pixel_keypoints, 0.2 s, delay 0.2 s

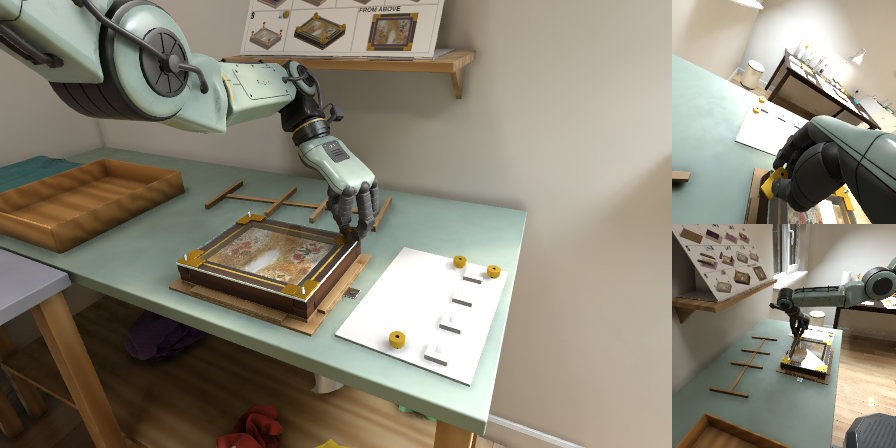R 28 8 723, 4 89 46, 68 31 -66, 9, tips 19 40 148, 31 70 150, 8 68 149, -13 51 67. Base. Camera 411, -3 -89 -46

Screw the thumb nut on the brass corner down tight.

R514408500512502497518508504t504524491i497486495m499488494r500500500 B500500500
